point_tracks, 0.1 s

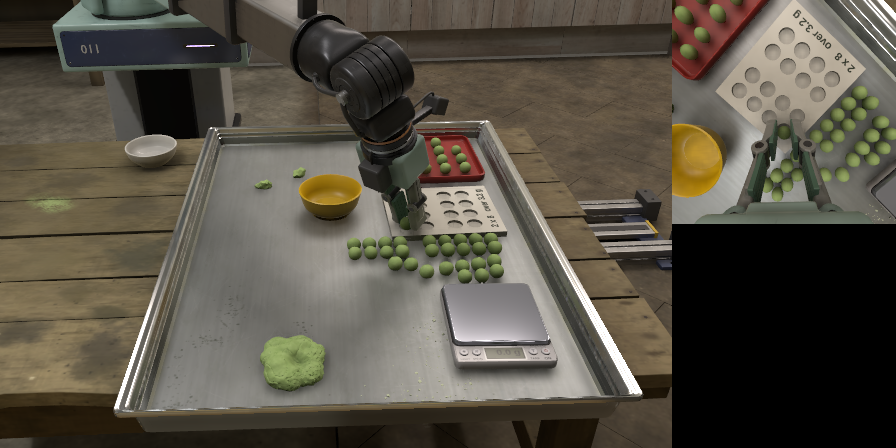R 98 -14 889, 25 65 72, 74 35 -57, 16. Camera 494, -2 -85 -53
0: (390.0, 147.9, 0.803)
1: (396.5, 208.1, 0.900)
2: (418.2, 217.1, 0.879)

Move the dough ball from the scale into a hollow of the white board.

0: (390.0, 148.1, 0.804)
1: (394.8, 207.5, 0.902)
2: (420.0, 218.1, 0.878)
